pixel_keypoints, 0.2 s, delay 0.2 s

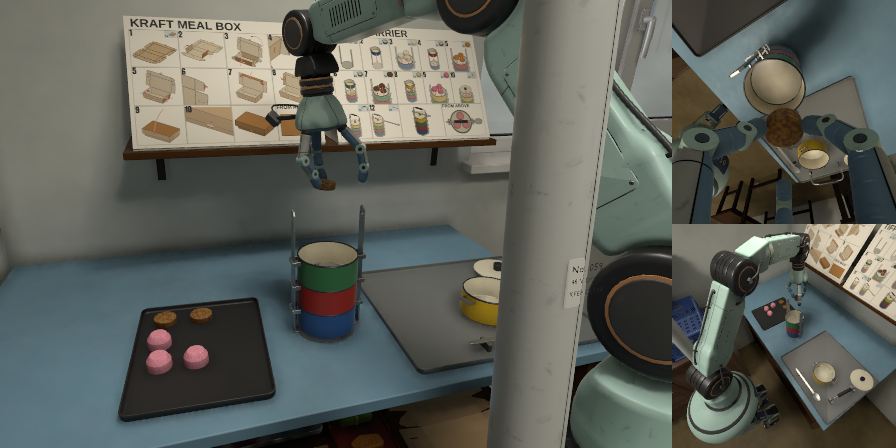R -17 -88 859, 11 94 32, 67 -30 68, 64, tips 0 -27 146, 25 13 148, -57 33 147. Base. Camera 545, 3 -93 -37

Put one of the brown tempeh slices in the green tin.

R506335465499444472525429462t500504499i495495498m500500500 B500500500
